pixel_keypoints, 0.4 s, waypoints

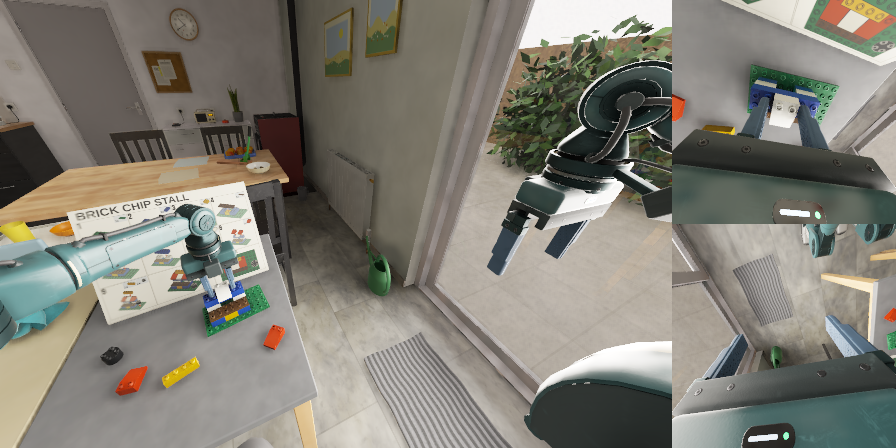R 291 49 339, 0 84 54, -95 16 -25, 110. L -302 166 590, -1 84 54, 83 -30 47, 41. Base. Camera 539, 0 -84 -54

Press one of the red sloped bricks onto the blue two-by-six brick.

R735436500 L376529435402577448377595436 B500500500
